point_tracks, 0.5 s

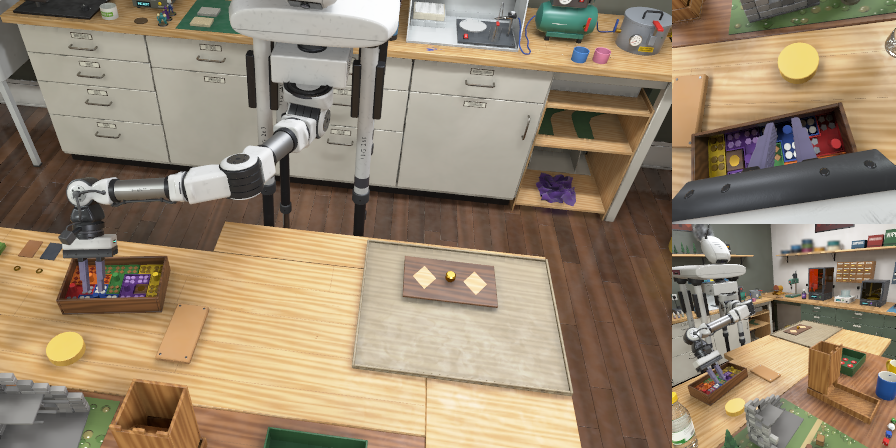R -573 147 1372, 1 99 16, -100 2 -6, 23. Base. Camera 1137, 3 -73 -68
0: (88.6, 235.2, 1.353)
1: (101.9, 284.9, 1.373)
2: (83.4, 285.4, 1.370)
base: (0.000, 0.000, 0.000)

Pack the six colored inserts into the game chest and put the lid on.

0: (127.5, 227.0, 1.340)
1: (143.9, 276.6, 1.371)
2: (114.7, 277.1, 1.358)
